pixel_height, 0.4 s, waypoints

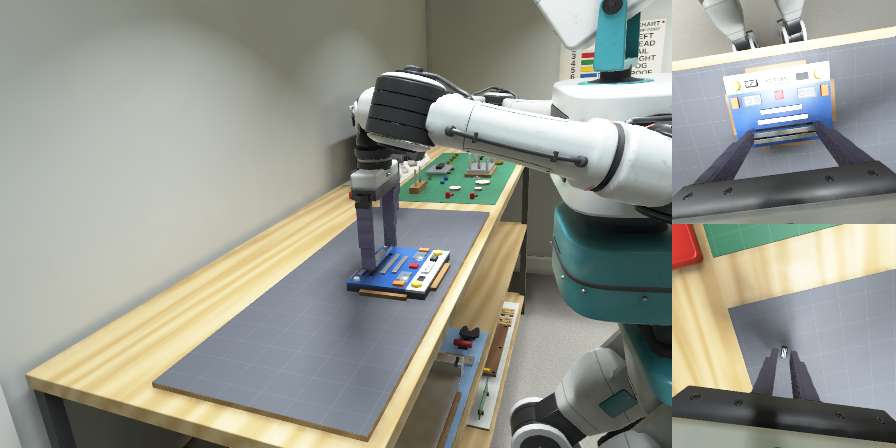R 107 360 1245, 0 100 0, 70 0 -72, 22. L 56 354 914, 0 100 0, -42 0 -91, 113. Base. Camera 408, -3 31 95, 100 8 0

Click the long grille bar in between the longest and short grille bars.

R388207041500500500500 L380254045500500500490 B500500500
